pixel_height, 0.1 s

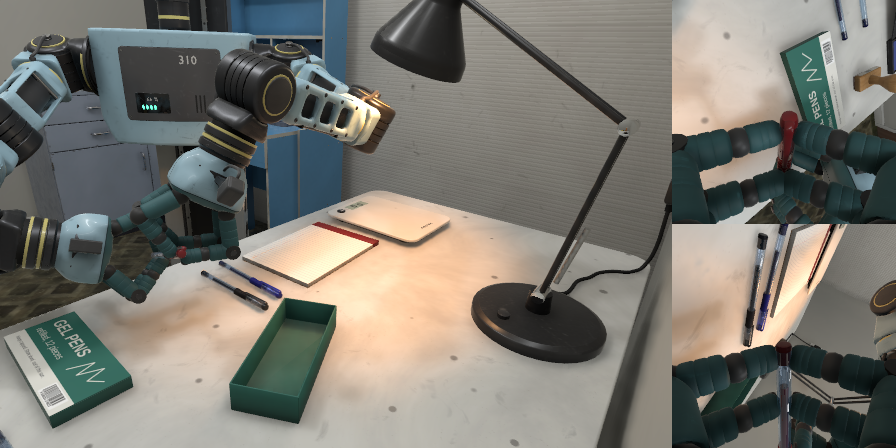R -208 263 512, 83 32 45, 6 -86 51, 2, tips 19 -9 108, 19 9 107, -19 9 107, -19 -9 107. L -182 230 437, -43 87 -26, -79 -50 -37, 4, tips 19 12 108, 19 -8 108, -19 -5 107, -19 5 107. Camera 341, 1 38 93, 100 -3 0

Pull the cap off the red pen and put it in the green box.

R174256078500500500498t500506496i500490493m500491493r500511491 L174261116500500500496t500491493i500514489m500511491r500488490
